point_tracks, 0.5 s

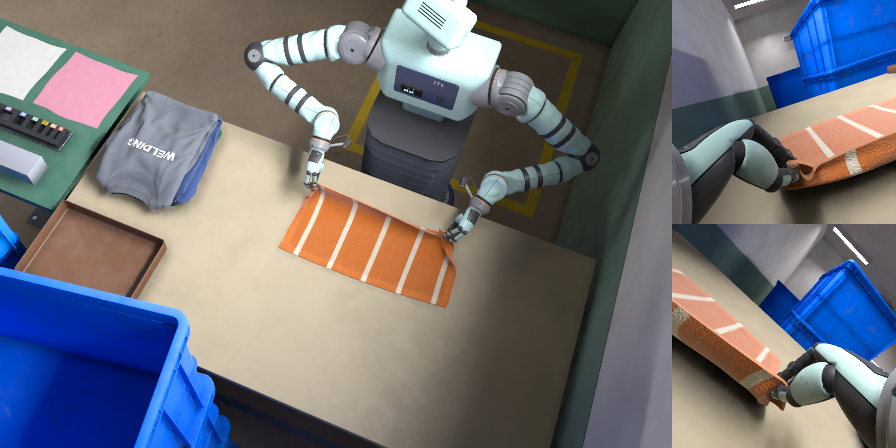R -70 -118 2106, -10 75 65, -36 58 -73, 0, tips 12 35 105, 19 42 105, 2 40 104. L 334 34 2047, -60 49 63, 18 -68 71, 1, tips 11 -27 105, 18 -40 105, 3 -42 107. Base. Camera 2671, 5 -47 -88
0: (315.3, 153.2, 2.028)
1: (313.5, 183.2, 2.113)
2: (310.9, 186.7, 2.099)
3: (0.012, 0.035, 0.105)
4: (0.019, 0.042, 0.105)
5: (0.002, 0.040, 0.104)
10: (475.5, 214.2, 1.972)
11: (446.5, 231.7, 2.055)
12: (446.0, 236.7, 2.039)
13: (0.011, -0.027, 0.105)
14: (0.018, -0.040, 0.105)
15: (0.003, -0.042, 0.107)
base: (0.000, 0.000, 0.000)

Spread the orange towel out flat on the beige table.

0: (319.0, 149.3, 2.065)
1: (317.0, 178.9, 2.150)
2: (314.5, 182.3, 2.136)
3: (0.017, 0.066, 0.088)
4: (0.015, 0.021, 0.094)
5: (0.005, 0.032, 0.099)
10: (477.3, 209.0, 2.008)
11: (448.7, 226.6, 2.090)
12: (448.3, 231.1, 2.076)
13: (0.016, -0.059, 0.090)
14: (0.015, -0.020, 0.094)
15: (0.005, -0.030, 0.099)
